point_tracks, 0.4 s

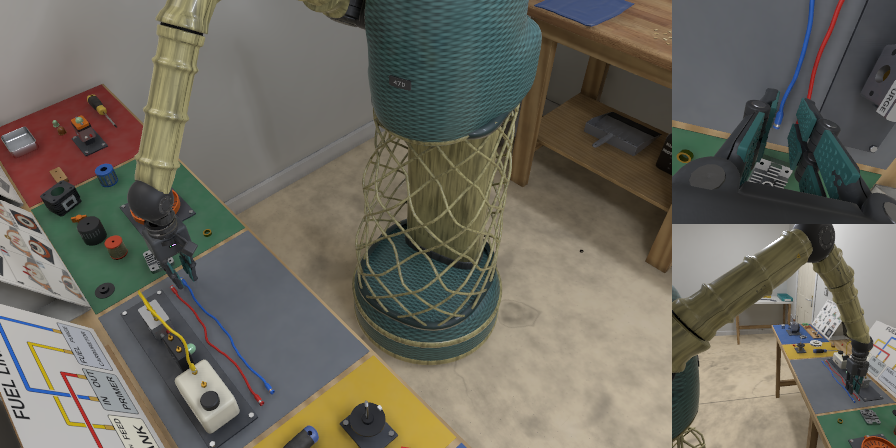R -345 110 1305, 8 70 71, -79 48 -39, 22. Camera 1039, -8 -70 -71
0: (165.8, 235.9, 1.219)
1: (189.2, 267.5, 1.313)
2: (172.5, 277.1, 1.297)

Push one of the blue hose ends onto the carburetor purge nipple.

0: (169.5, 243.5, 1.238)
1: (192.7, 273.8, 1.333)
2: (176.4, 283.6, 1.317)
